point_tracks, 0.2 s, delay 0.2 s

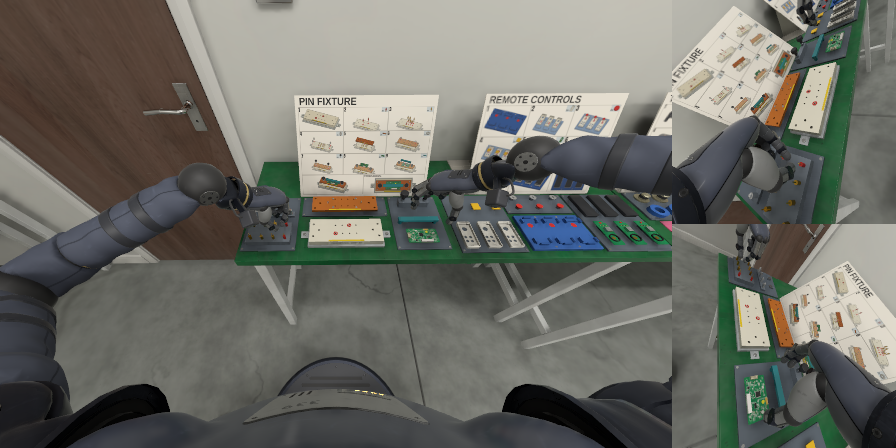R 243 -31 565, 0 61 79, -79 -48 38, 74, tips 15 2 125, 23 91 125, 7 91 125, -10 40 66, -22 39 59. L -146 0 582, 0 61 79, -70 56 -44, 0, tips 16 -34 123, 17 -52 123, 6 -44 73, -10 -40 65, -21 -39 58. Base. Head 0 52. Camera 1347, 0 -61 -79
0: (450.4, 172.9, 0.471)
1: (449.6, 219.4, 0.548)
2: (414.0, 202.2, 0.583)
3: (0.015, 0.002, 0.125)
4: (0.023, 0.091, 0.125)
5: (0.007, 0.091, 0.125)
6: (-0.010, 0.040, 0.066)
7: (-0.022, 0.039, 0.059)
10: (267.6, 189.2, 0.488)
11: (275.6, 225.3, 0.578)
12: (281.8, 220.9, 0.587)
13: (0.016, -0.034, 0.123)
14: (0.017, -0.052, 0.123)
15: (0.006, -0.044, 0.073)
16: (-0.010, -0.040, 0.065)
17: (-0.021, -0.039, 0.058)
base: (0.000, 0.000, 0.000)
head: (0.000, 0.908)

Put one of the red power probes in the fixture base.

0: (449.7, 174.6, 0.474)
1: (449.1, 219.9, 0.553)
2: (413.1, 204.0, 0.585)
3: (0.015, 0.002, 0.124)
7: (-0.021, 0.039, 0.059)
10: (267.8, 189.6, 0.488)
11: (274.5, 226.4, 0.577)
12: (282.8, 220.6, 0.589)
13: (0.015, -0.031, 0.125)
14: (0.015, -0.062, 0.126)
15: (0.006, -0.044, 0.074)
17: (-0.021, -0.040, 0.059)
head: (-0.002, 0.908)
